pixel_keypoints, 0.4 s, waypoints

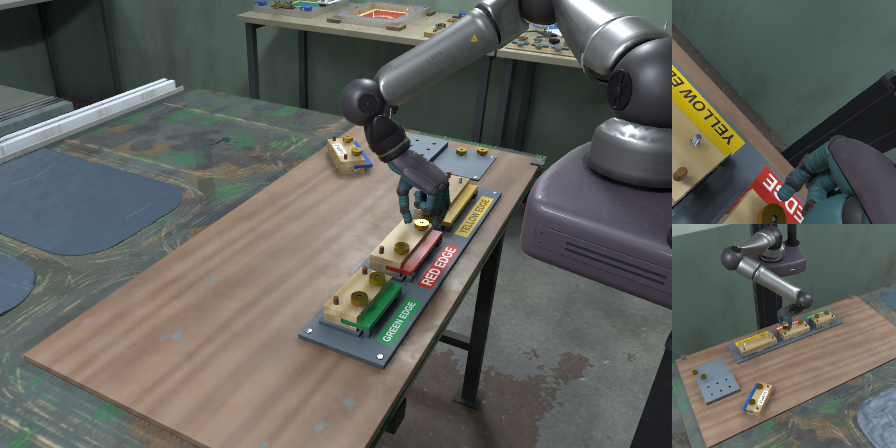R 154 -10 1098, -2 87 50, 97 15 -22, 21, tips 15 22 124, 15 71 125, 7 45 68, -10 41 60, -22 40 55. Base. Camera 602, 1 -87 -50

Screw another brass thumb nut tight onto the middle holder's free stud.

R590394498578491484591481512t500501500i500499500m500500505r500499505l501498505 B500500500
